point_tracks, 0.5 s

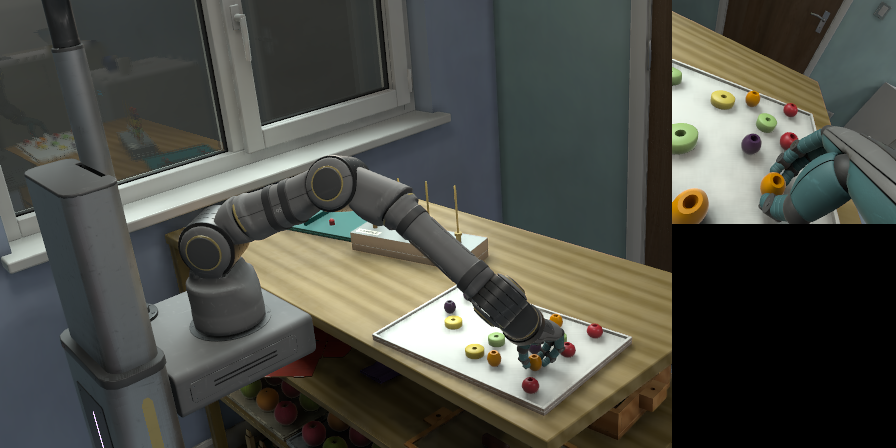R 333 227 1276, 0 78 63, 93 -23 28, 17, tips 13 22 104, 20 53 105, 6 52 105. Base. Camera 746, -12 -92 -37
0: (547.4, 308.1, 1.201)
1: (525.6, 362.4, 1.271)
2: (544.8, 356.1, 1.282)
3: (0.013, 0.022, 0.104)
4: (0.020, 0.053, 0.105)
5: (0.006, 0.052, 0.105)
base: (0.000, 0.000, 0.000)

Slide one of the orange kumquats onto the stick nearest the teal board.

0: (535.4, 270.5, 1.226)
1: (518.5, 324.8, 1.298)
2: (529.3, 321.3, 1.305)
3: (0.013, 0.033, 0.102)
4: (0.020, 0.048, 0.104)
5: (0.006, 0.047, 0.104)
